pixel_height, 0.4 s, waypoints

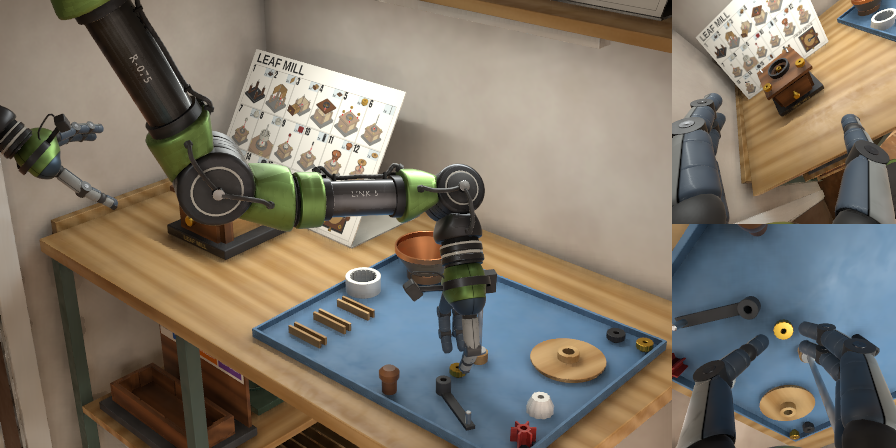R 159 834 1279, -1 100 5, -19 -5 98, 33, tips 0 -26 145, 12 24 147, -12 24 146. L -415 668 1620, 68 46 57, 29 54 -79, 126, tips 0 75 145, 12 -74 147, -12 -74 147. Base. Camera 880, -1 44 90, 100 3 0

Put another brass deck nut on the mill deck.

R458362030500501499501t500500500i500500500m500500500 L099165211500500500500i500500500m500500500 B500500500
